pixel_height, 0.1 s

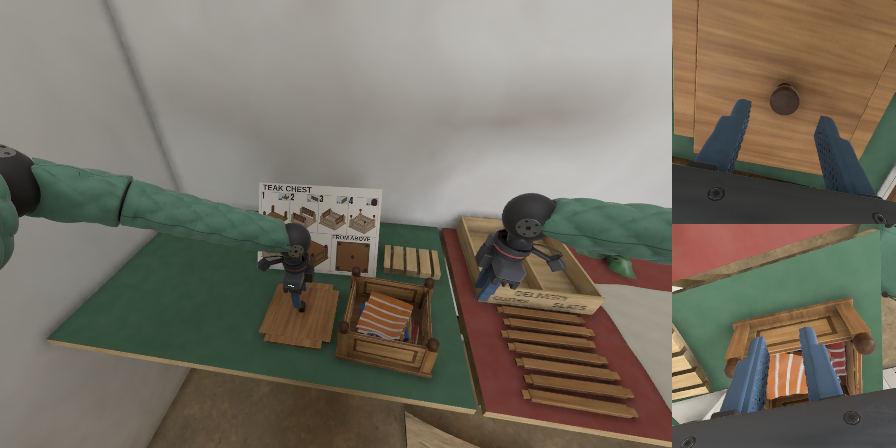R 334 508 426, -10 99 2, -21 0 -98, 26. L -105 653 527, 0 100 0, 15 0 99, 52. Camera 732, 0 60 80, 100 0 0

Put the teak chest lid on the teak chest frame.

R481289224 L299297066500500500495
